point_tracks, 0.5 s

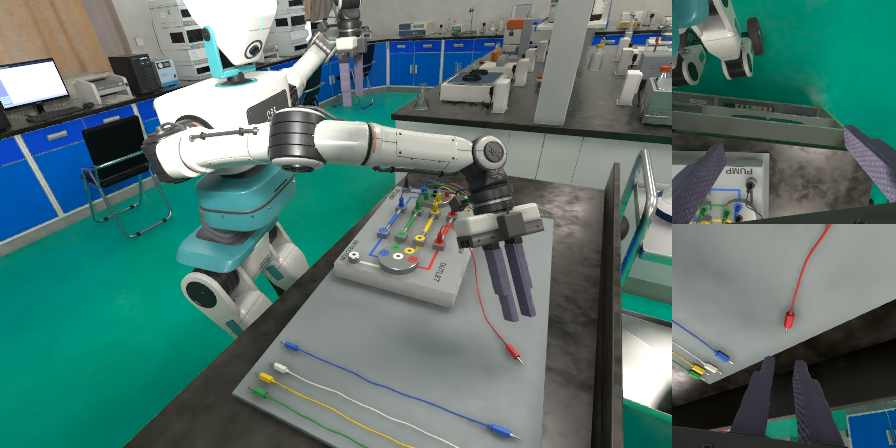R 297 141 585, 22 97 -5, 96 -21 19, 21. L 54 -390 1103, 9 85 52, 31 -52 80, 128. Base. Camera 558, -8 -85 -52
0: (499.8, 237.7, 0.591)
1: (506.6, 312.9, 0.582)
2: (528.3, 306.6, 0.589)
10: (350.2, 52.7, 1.040)
11: (358.8, 90.1, 1.162)
12: (345.8, 101.7, 1.044)
base: (0.000, 0.000, 0.000)

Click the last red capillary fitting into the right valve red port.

0: (497.4, 256.5, 0.612)
1: (503.0, 329.5, 0.602)
2: (524.4, 323.5, 0.609)
10: (350.2, 52.7, 1.040)
11: (358.8, 90.1, 1.162)
12: (345.8, 101.8, 1.044)
